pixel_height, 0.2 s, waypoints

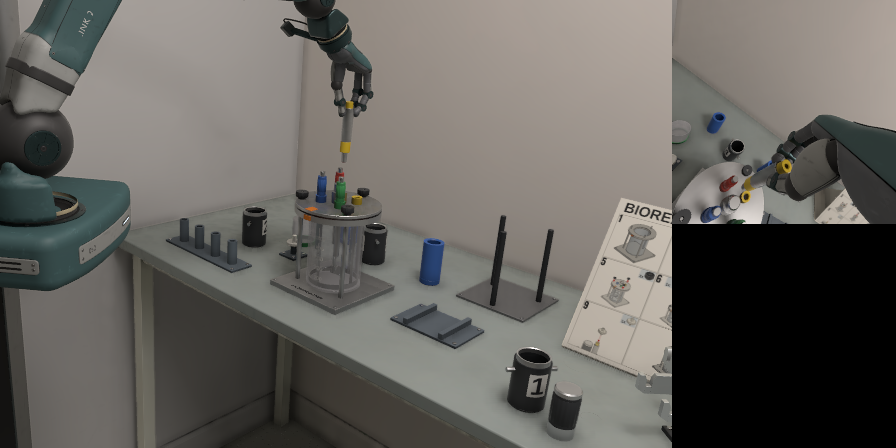R 41 221 1363, 0 100 1, 77 0 64, 12, tips 15 32 124, 24 59 125, 7 59 126. Base. Camera 596, 2 32 95, 100 -7 0

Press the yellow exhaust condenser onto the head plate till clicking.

R361123349500505499488t500519494i498491497m499489495 B500500500
